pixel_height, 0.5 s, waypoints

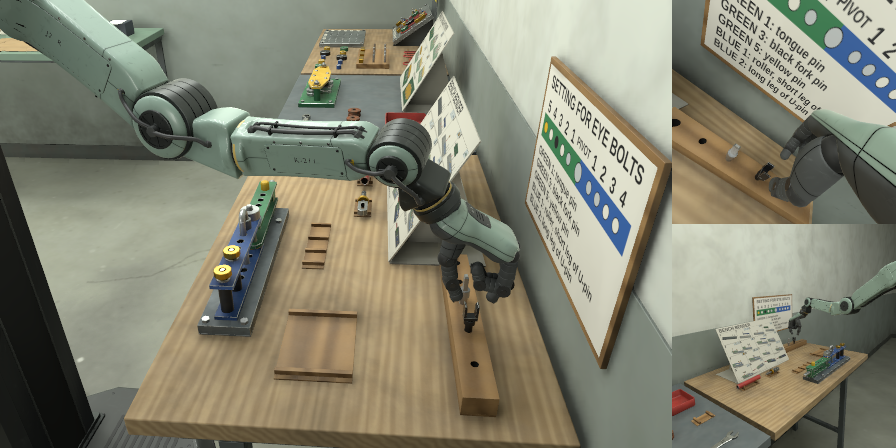R 203 506 660, 0 100 0, 100 0 -9, 19, tips 19 29 149, 20 83 150, 8 53 89, -13 48 80. Base. Camera 626, -1 50 86, 100 1 0

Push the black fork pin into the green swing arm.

R470306085499499501500t500501500i500500500m500500500r500500500 B500500500
